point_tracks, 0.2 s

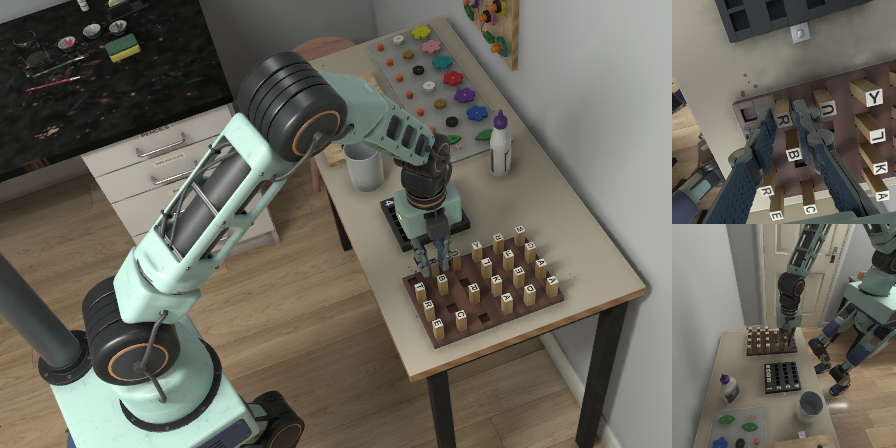R 173 69 1311, 16 63 76, 94 -33 7, 22. Base. Camera 1126, -17 -62 -76
0: (427.8, 218.8, 1.220)
1: (421.3, 265.6, 1.309)
2: (443.5, 257.6, 1.313)
base: (0.000, 0.000, 0.000)

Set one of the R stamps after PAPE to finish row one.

0: (427.8, 218.7, 1.220)
1: (425.3, 264.1, 1.310)
2: (439.6, 259.0, 1.312)
